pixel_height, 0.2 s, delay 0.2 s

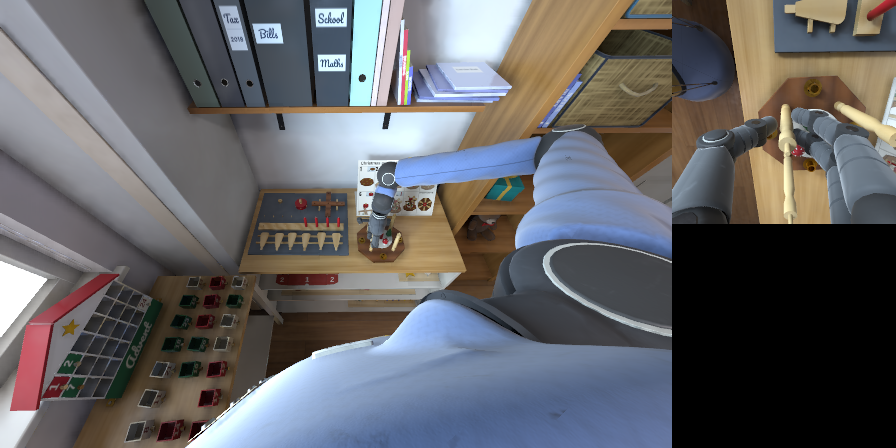R 165 858 549, -1 100 0, 8 0 100, 17, tips 0 -20 177, 15 19 178, -15 19 178. Base. Head -23 53. Camera 980, 0 80 60, 100 0 0

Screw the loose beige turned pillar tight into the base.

R373238122500425500504t500498500i500502500m500501500 B500500500 E501500
